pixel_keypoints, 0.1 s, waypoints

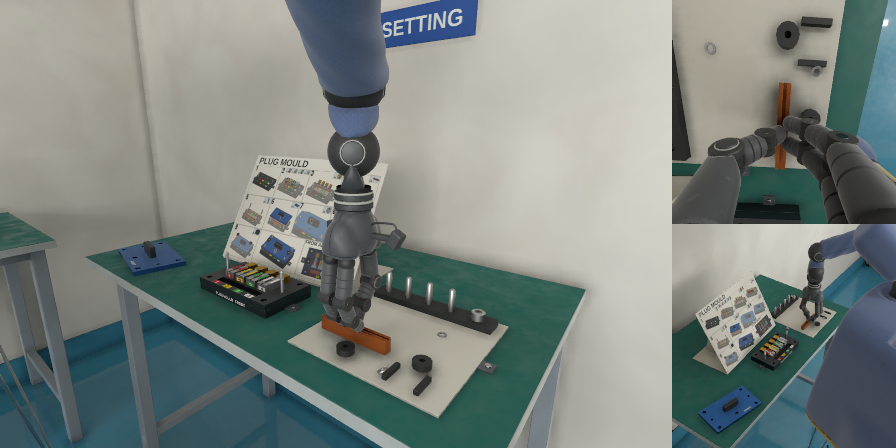R 29 149 631, 1 97 25, -64 20 -74, 0, tips 0 -9 177, 15 8 178, -15 8 178. Base. Camera 1136, -1 -97 -26

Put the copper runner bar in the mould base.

R494493528498594527491599528t500520490i500485493m500485493 B500501500
